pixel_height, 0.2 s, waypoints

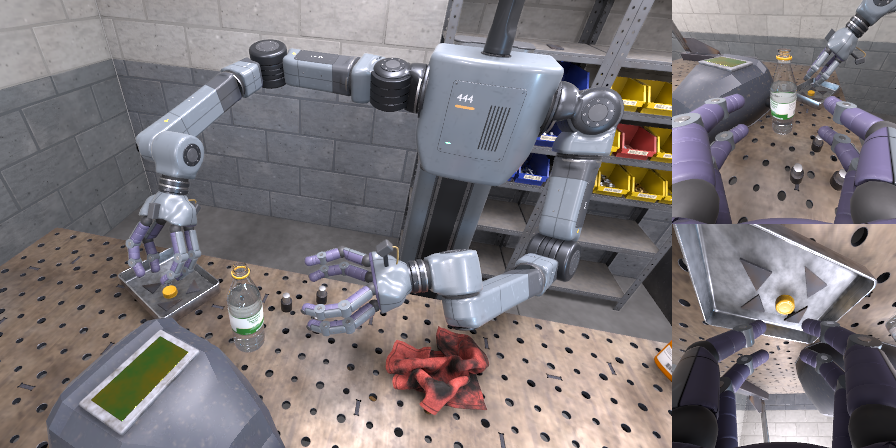R -354 566 567, -16 86 -48, 95 0 -31, 44, tips 22 -31 175, 22 32 176, -22 31 176, -22 -31 176. L -12 494 460, -97 23 -3, -3 0 100, 100, tips 22 59 175, 22 -59 176, -22 -59 176, -22 59 176. Camera 645, 3 59 81, 100 -6 0

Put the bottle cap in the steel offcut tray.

R160253118500500500501t500500500i500500500m500499500r500500500 L313290152500500500501t500500500i500500500m500500500r500500500
